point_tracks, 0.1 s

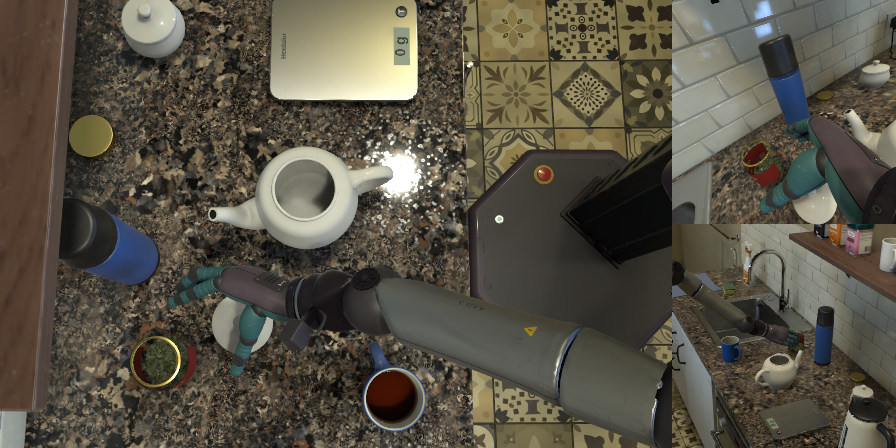R -161 136 899, -60 63 49, -66 -74 14, 96, tips 15 -12 123, 21 106 124, 4 106 125, -13 107 122, -28 104 102. Camera 1022, -1 -18 -98
0: (259.3, 274.5, 0.840)
1: (236.5, 366.9, 0.891)
2: (177.5, 296.9, 0.907)
3: (0.015, -0.012, 0.123)
4: (0.021, 0.106, 0.124)
5: (0.004, 0.106, 0.125)
6: (-0.013, 0.107, 0.122)
7: (-0.028, 0.104, 0.102)

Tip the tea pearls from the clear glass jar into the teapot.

0: (236.3, 286.2, 0.858)
1: (215.2, 376.1, 0.909)
2: (157.8, 307.3, 0.925)
